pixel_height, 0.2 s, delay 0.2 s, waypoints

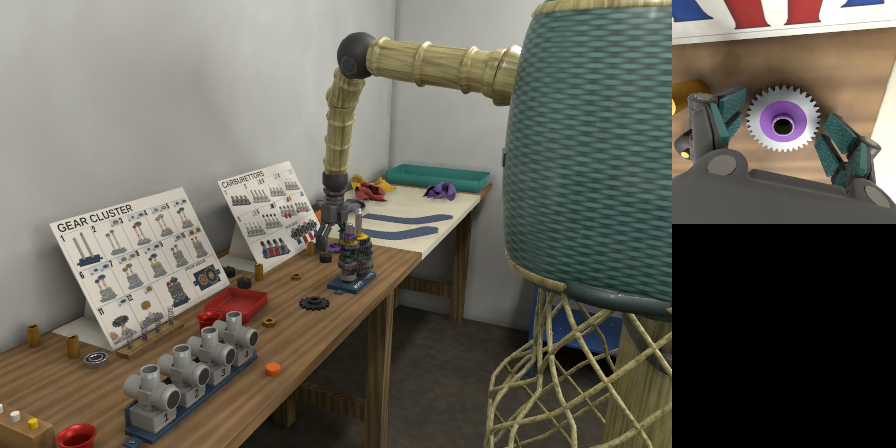R 4 587 1756, 0 100 -1, 72 0 70, 97. Base. Camera 601, 1 28 96, 100 -2 0

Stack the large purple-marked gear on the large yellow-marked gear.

R333245013500500500444 B500500500
